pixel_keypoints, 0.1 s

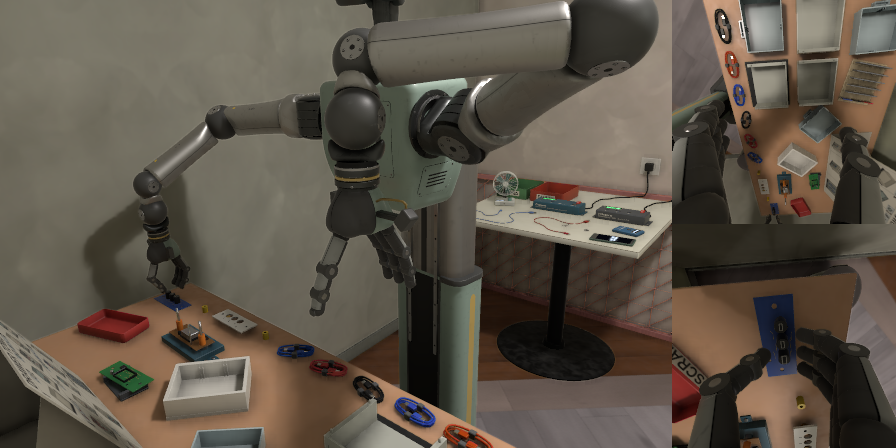R -495 181 1459, 9 93 35, 70 -31 65, 29, tips 0 -24 145, 23 22 146, 0 22 146, -23 22 146. L 35 90 686, 5 95 29, -79 22 -57, 126, tips 0 76 145, 23 -74 147, 0 -74 147, -23 -74 147. Base. Camera 645, -5 -95 -30

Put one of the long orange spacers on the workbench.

R323513489323574487341564491t500499500i500501500m500500500r500500500 L521471500482617500561572500 B500500500
